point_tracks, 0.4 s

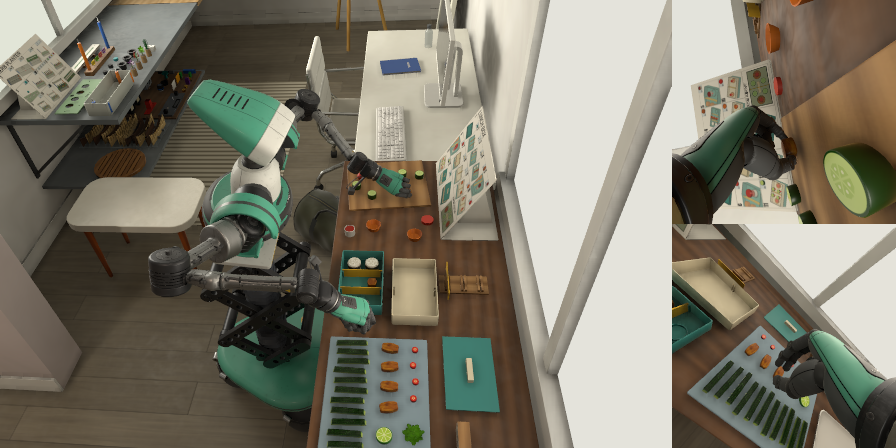R 51 262 1402, 6 72 69, 99 -10 2, 13, tips 15 33 125, 24 61 125, 6 61 125, -10 40 66, -21 39 59. L 258 -119 2022, 67 14 73, -56 -54 62, 14, tips 15 -27 124, 15 -67 125, 6 -44 69, -10 -41 61, -21 -40 55. Base. Camera 2214, -7 -72 -69
0: (352.9, 295.8, 1.319)
1: (348.5, 326.1, 1.401)
2: (361.2, 324.8, 1.402)
3: (0.015, 0.033, 0.125)
4: (0.024, 0.061, 0.125)
5: (0.006, 0.061, 0.125)
6: (-0.010, 0.040, 0.066)
7: (-0.021, 0.039, 0.059)
10: (385.1, 184.4, 1.935)
11: (401.8, 188.4, 2.032)
12: (407.7, 193.0, 2.011)
13: (0.015, -0.027, 0.124)
14: (0.015, -0.067, 0.125)
15: (0.006, -0.044, 0.069)
16: (-0.010, -0.041, 0.061)
17: (-0.021, -0.040, 0.055)
base: (0.000, 0.000, 0.000)

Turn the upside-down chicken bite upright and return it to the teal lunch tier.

0: (352.9, 295.7, 1.319)
1: (348.4, 326.1, 1.402)
2: (361.3, 324.7, 1.402)
6: (-0.010, 0.040, 0.065)
10: (385.1, 185.0, 1.937)
11: (403.0, 189.9, 2.030)
12: (406.5, 192.6, 2.017)
13: (0.015, -0.031, 0.123)
14: (0.015, -0.062, 0.125)
15: (0.006, -0.044, 0.068)
